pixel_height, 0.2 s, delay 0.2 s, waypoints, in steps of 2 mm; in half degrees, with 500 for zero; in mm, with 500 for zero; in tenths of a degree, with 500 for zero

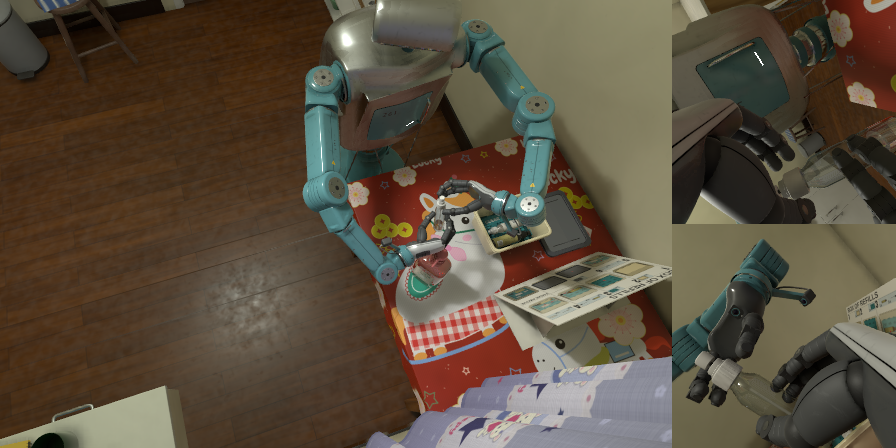R 328 1113 476, 37 -2 93, 90 -23 -36, 25, tips 15 26 124, 21 66 125, 4 66 125. L 331 1061 497, -90 40 -15, 6 -22 -97, 41, tips 15 -19 124, 22 -75 125, 4 -76 125. Base. Camera 2061, 3 93 38, 100 -3 0

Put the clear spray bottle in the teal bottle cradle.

R439217474501508498486t501518495i500488496m500494498 L444202500498490502501t500501500i500500499m500500500 B499500500
